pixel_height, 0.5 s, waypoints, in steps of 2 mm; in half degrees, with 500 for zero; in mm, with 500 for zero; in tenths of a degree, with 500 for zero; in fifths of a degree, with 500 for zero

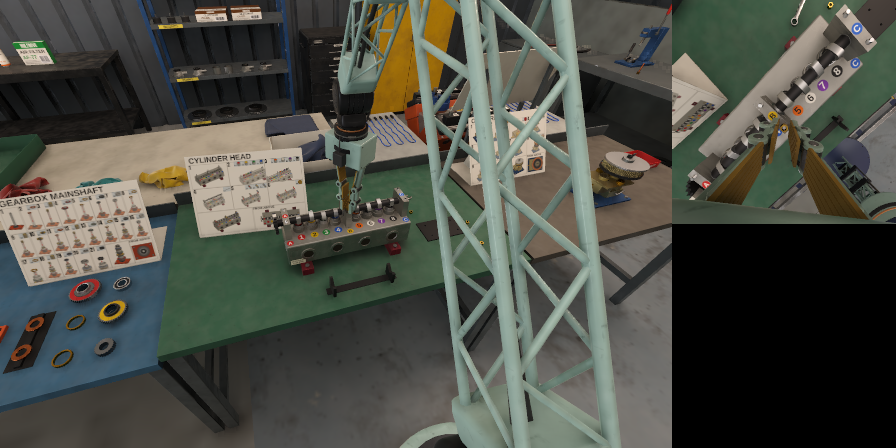R 40 605 741, 0 100 0, 79 0 -61, 19. Base. Head -16 43. Camera 1621, 0 68 73, 100 0 0

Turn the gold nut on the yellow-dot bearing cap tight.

R348203508500463500481 B500500500
